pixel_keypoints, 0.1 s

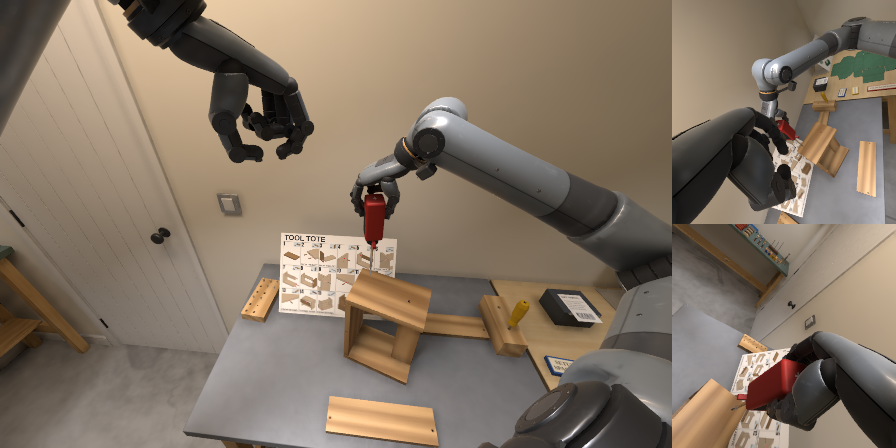R 87 -29 569, 8 76 65, -91 -21 35, 37, tips 17 20 123, 26 73 124, 6 74 124, -14 43 57. L -79 -77 302, 0 83 56, -78 35 -52, 5, tips 17 -32 107, 25 -61 109, 6 -44 74, -13 -40 66. Base. Head -29 34. Camera 815, 0 -83 -56

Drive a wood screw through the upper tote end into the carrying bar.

R562411474566491477546485465t505542483i498474492m500479492r500500500 L414214500421406496444397504t500500500i500500500m500500500r500500500 B500500500
